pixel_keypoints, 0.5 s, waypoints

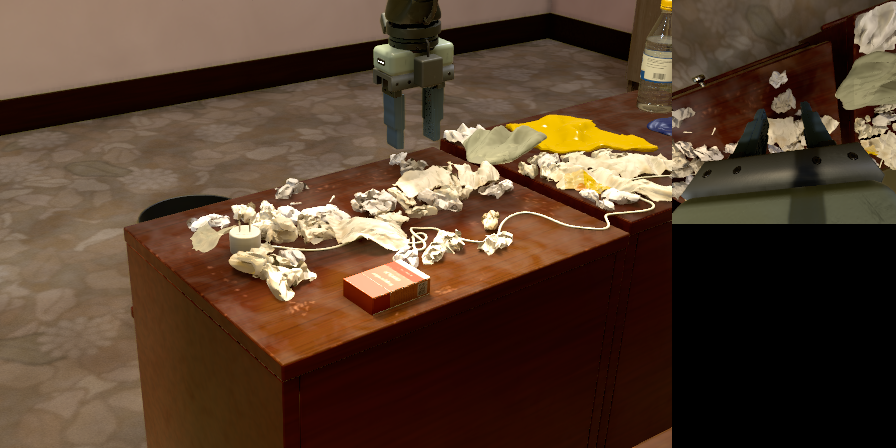R 104 -121 1243, 4 89 45, 89 -24 40, 46. Camera 927, 0 -91 -43

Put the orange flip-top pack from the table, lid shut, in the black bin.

R561246434538389450603369436
